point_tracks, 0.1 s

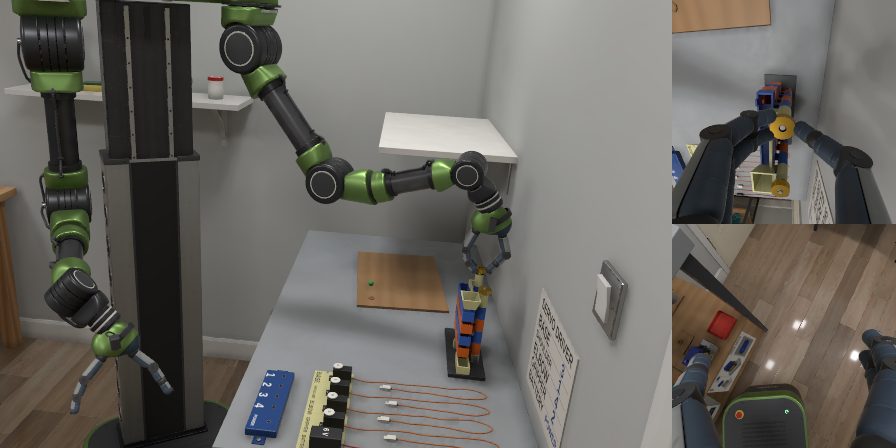R -420 347 1206, 17 98 -14, -90 9 -42, 126, tips 0 -88 137, 12 87 139, -12 87 139. L 344 100 1448, -12 93 34, 98 17 -14, 19, tips 0 19 144, 12 -17 146, -12 -17 146. Base. Camera 1556, 5 -94 -33
0: (114.3, 338.0, 1.223)
1: (159.4, 391.4, 1.237)
2: (81.4, 407.4, 1.175)
3: (0.000, -0.088, 0.137)
4: (0.012, 0.087, 0.139)
5: (-0.012, 0.087, 0.139)
10: (491.1, 217.7, 1.407)
11: (489.0, 266.8, 1.445)
12: (472.5, 263.8, 1.451)
13: (0.000, 0.019, 0.144)
14: (0.012, -0.017, 0.146)
15: (-0.012, -0.017, 0.146)
base: (0.000, 0.000, 0.000)

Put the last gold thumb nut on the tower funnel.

0: (114.4, 337.9, 1.223)
1: (159.4, 391.3, 1.237)
2: (81.5, 407.3, 1.175)
5: (-0.012, 0.088, 0.138)
10: (490.8, 217.7, 1.408)
11: (488.3, 266.5, 1.447)
12: (472.5, 264.0, 1.450)
13: (0.000, 0.020, 0.144)
14: (0.012, -0.018, 0.146)
15: (-0.012, -0.018, 0.146)
